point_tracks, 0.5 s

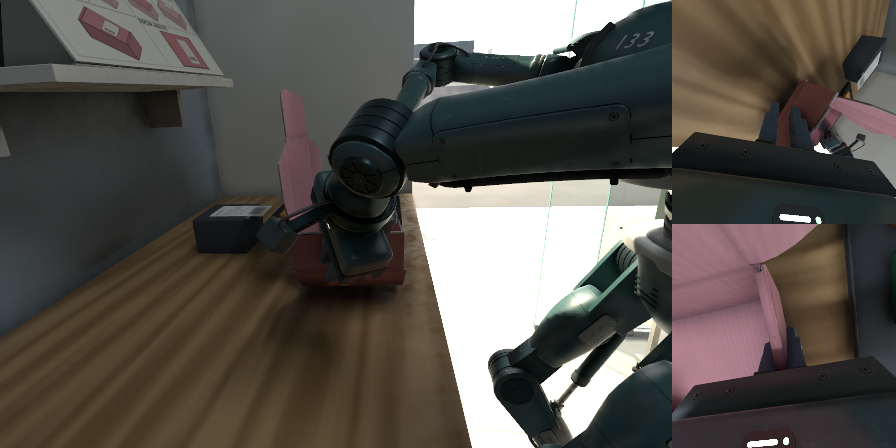R 26 16 825, -36 90 27, 7 -26 96, 9. L -4 50 479, -18 53 83, -30 -83 46, 15. Base. Camera 303, -5 -95 -32
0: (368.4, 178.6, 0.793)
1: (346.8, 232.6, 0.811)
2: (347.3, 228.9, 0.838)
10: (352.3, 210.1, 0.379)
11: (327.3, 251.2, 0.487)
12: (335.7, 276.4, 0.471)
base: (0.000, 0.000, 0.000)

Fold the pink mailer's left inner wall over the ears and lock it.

0: (368.4, 181.0, 0.786)
1: (346.5, 233.9, 0.815)
2: (346.9, 230.7, 0.834)
10: (355.3, 182.2, 0.431)
11: (332.8, 210.8, 0.549)
12: (343.7, 250.7, 0.522)
